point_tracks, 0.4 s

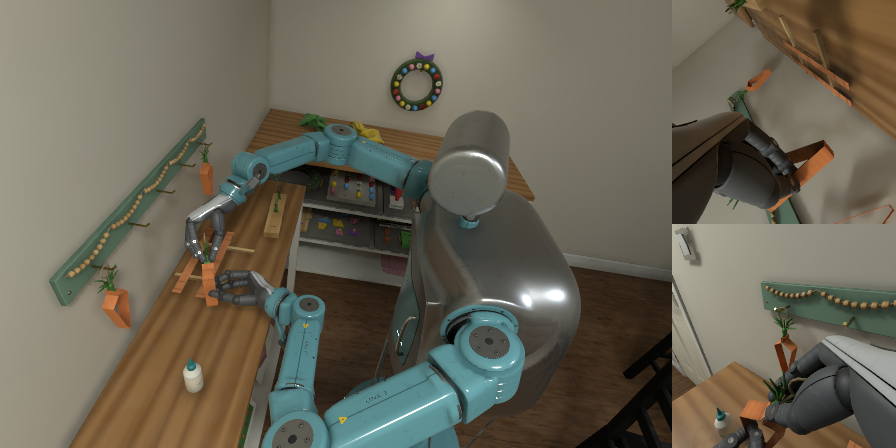R -280 69 801, 7 100 -7, -96 5 -27, 2, tips 15 37 125, 22 54 126, 4 54 125. L -266 148 814, -99 7 -14, 15 63 -76, 0, tips 15 -42 123, 20 -52 124, 3 -51 125. Base. Camera 825, 14 -77 -62
0: (203.1, 199.8, 0.809)
1: (211.1, 254.2, 0.804)
2: (200.6, 255.0, 0.799)
3: (0.015, 0.037, 0.125)
4: (0.022, 0.054, 0.126)
5: (0.004, 0.054, 0.125)
10: (269.4, 285.2, 0.831)
11: (213.8, 293.7, 0.806)
12: (214.7, 286.7, 0.821)
13: (0.015, -0.042, 0.123)
14: (0.020, -0.052, 0.124)
15: (0.003, -0.051, 0.125)
base: (0.000, 0.000, 0.000)

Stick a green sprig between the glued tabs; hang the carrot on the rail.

0: (202.5, 203.8, 0.780)
1: (211.0, 258.6, 0.802)
2: (201.2, 259.3, 0.797)
3: (0.017, 0.046, 0.122)
4: (0.020, 0.047, 0.123)
5: (0.004, 0.051, 0.123)
10: (269.4, 285.2, 0.831)
11: (213.8, 293.7, 0.806)
12: (214.7, 286.7, 0.822)
13: (0.019, -0.075, 0.105)
14: (0.019, -0.028, 0.111)
15: (0.005, -0.036, 0.115)
